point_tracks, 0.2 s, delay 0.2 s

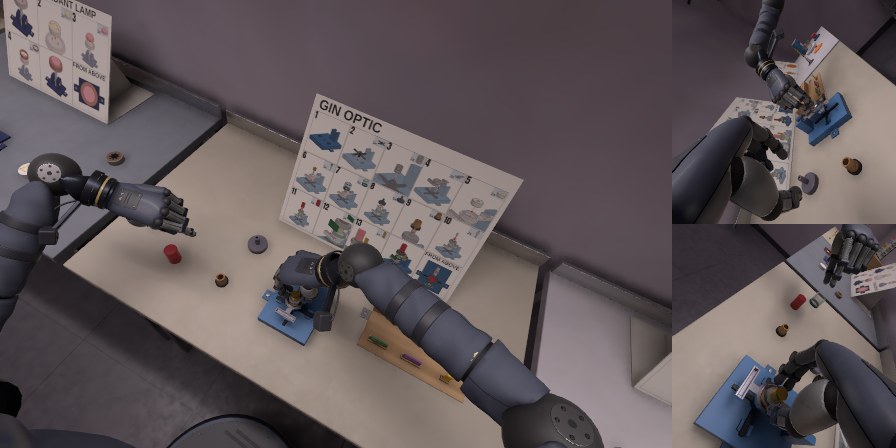R -83 147 710, -11 57 82, -91 -39 14, 23, tips 16 28 124, 23 66 125, 7 66 125, -10 40 66, -22 39 60. L -318 15 697, 36 40 84, -91 -8 42, 22, tips 15 -21 124, 15 -73 125, 7 -43 74, -10 -40 66, -22 -39 59. Camera 1647, 12 -56 -82
0: (296.2, 267.0, 0.612)
1: (304.3, 297.7, 0.707)
2: (286.0, 289.3, 0.713)
3: (0.016, 0.028, 0.124)
4: (0.023, 0.066, 0.125)
5: (0.007, 0.066, 0.125)
6: (-0.010, 0.040, 0.066)
7: (-0.022, 0.039, 0.060)
10: (128.9, 204.5, 0.595)
11: (172.5, 229.7, 0.706)
12: (187.2, 231.4, 0.688)
13: (0.015, -0.021, 0.124)
14: (0.015, -0.073, 0.125)
15: (0.007, -0.043, 0.074)
16: (-0.010, -0.040, 0.066)
17: (-0.022, -0.039, 0.059)

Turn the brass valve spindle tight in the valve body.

0: (296.5, 267.2, 0.612)
1: (304.8, 290.9, 0.716)
2: (285.3, 296.0, 0.705)
5: (0.007, 0.065, 0.125)
10: (129.1, 204.5, 0.596)
11: (172.7, 229.7, 0.706)
12: (187.3, 231.5, 0.688)
13: (0.015, -0.022, 0.124)
15: (0.006, -0.043, 0.073)
16: (-0.010, -0.041, 0.066)
17: (-0.022, -0.039, 0.060)
